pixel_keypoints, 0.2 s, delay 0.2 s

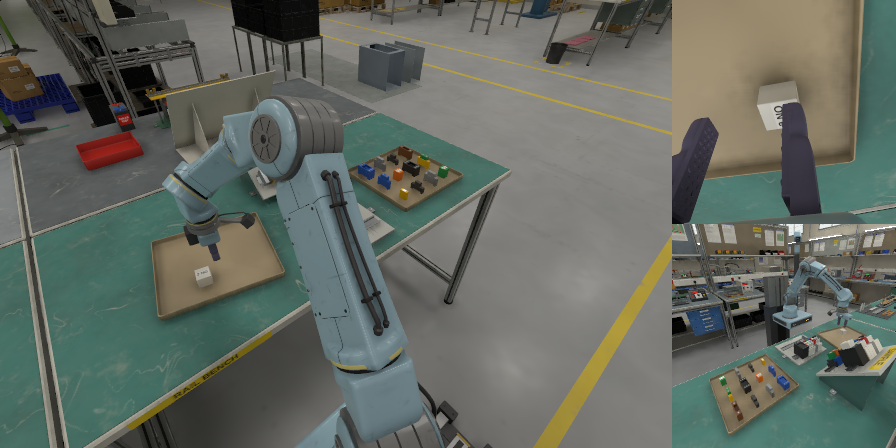R -286 71 769, 0 75 66, 46 58 -67, 45. Base. Camera 653, 0 -75 -66

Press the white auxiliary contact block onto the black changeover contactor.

R349513500362556500367583499 B500500500
